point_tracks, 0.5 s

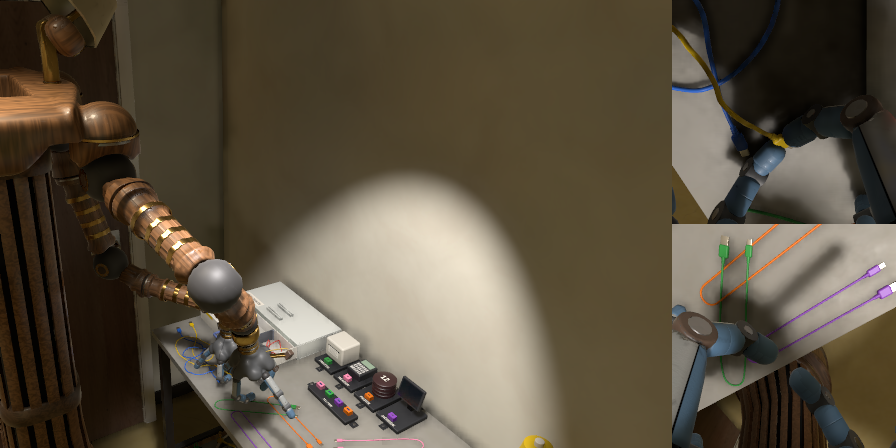R -230 499 1701, 7 85 52, -67 42 -60, 23, tips 0 -21 163, 146 0 158, 0 21 163, -146 0 157. L -363 527 1989, -5 90 43, 34 -39 86, 5, tips 0 12 162, 132 0 168, 0 -13 162, -131 0 169. Base. Camera 1277, 6 -92 -38
0: (250.9, 362.9, 1.639)
1: (262.4, 388.3, 1.714)
2: (251.5, 397.0, 1.688)
3: (0.000, -0.021, 0.163)
4: (0.146, 0.000, 0.158)
5: (0.000, 0.021, 0.163)
6: (-0.146, 0.000, 0.157)
10: (228.4, 347.7, 1.938)
11: (231.4, 373.7, 2.000)
12: (227.7, 378.2, 1.978)
13: (0.000, 0.012, 0.162)
14: (0.132, 0.000, 0.168)
15: (0.000, -0.013, 0.162)
16: (-0.131, 0.000, 0.169)
base: (0.000, 0.000, 0.000)

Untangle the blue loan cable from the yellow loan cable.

0: (249.7, 362.1, 1.646)
1: (261.2, 387.5, 1.720)
2: (250.3, 396.1, 1.695)
4: (0.146, 0.000, 0.157)
10: (219.5, 329.1, 1.941)
11: (224.1, 357.2, 1.996)
12: (221.8, 360.6, 1.978)
13: (0.000, 0.004, 0.156)
14: (0.117, 0.000, 0.176)
15: (0.000, 0.000, 0.153)
16: (-0.117, 0.000, 0.176)
